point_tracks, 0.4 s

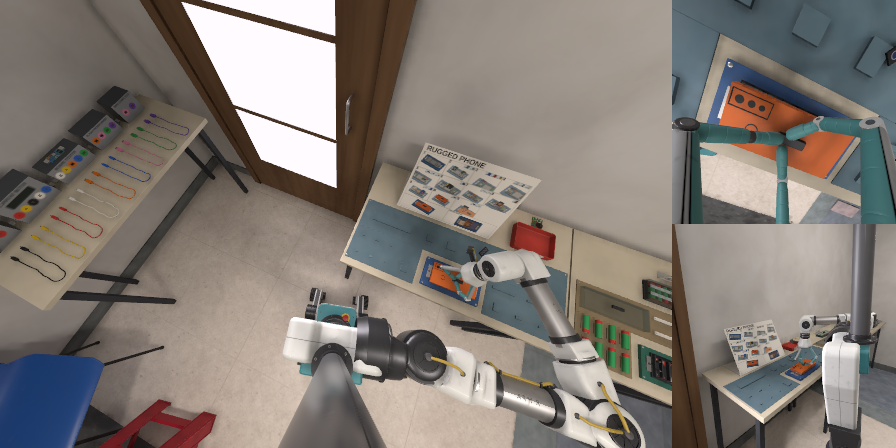R 469 227 901, 2 37 93, 88 43 -19, 10, tips 0 -8 165, 12 3 167, -13 4 167. Base. Camera 949, -1 -36 -93
0: (467.4, 274.8, 0.789)
1: (448.1, 277.6, 0.904)
2: (455.3, 281.2, 0.898)
3: (0.000, -0.008, 0.165)
4: (0.012, 0.003, 0.167)
5: (-0.013, 0.004, 0.167)
base: (0.000, 0.000, 0.000)

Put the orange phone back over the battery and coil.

0: (465.6, 275.4, 0.799)
1: (448.0, 278.6, 0.912)
2: (452.8, 281.1, 0.908)
4: (0.005, 0.003, 0.163)
5: (-0.005, 0.003, 0.163)
